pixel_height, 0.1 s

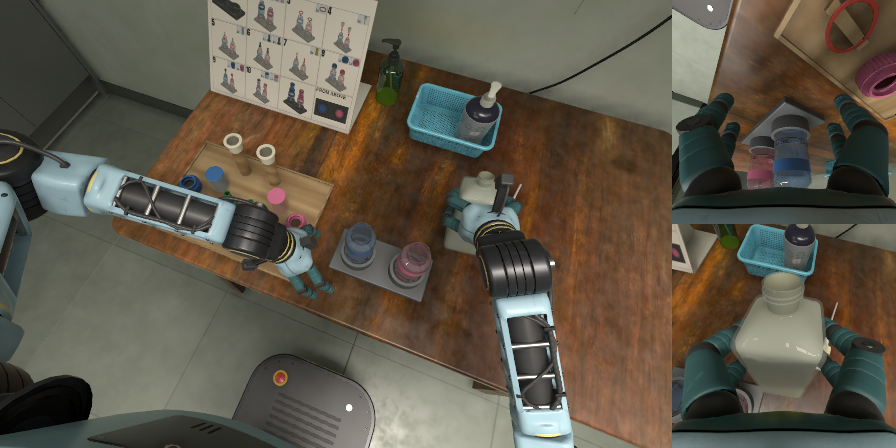R 258 535 283, 17 65 74, 98 -8 -16, 62, tips 19 -37 131, 19 41 131, -19 38 131, -19 -39 131. L -40 645 206, 36 93 9, -23 0 97, 104, tips 18 60 131, 19 -60 131, -19 -61 131, -19 60 131. Base. Camera 711, 1 91 41, 100 -1 0

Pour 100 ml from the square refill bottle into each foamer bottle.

R468225176478488501485t500523496i500460489m500463489r500539489 L313262066500500500501t500500500i500500500m500500500r500500500 B500500500
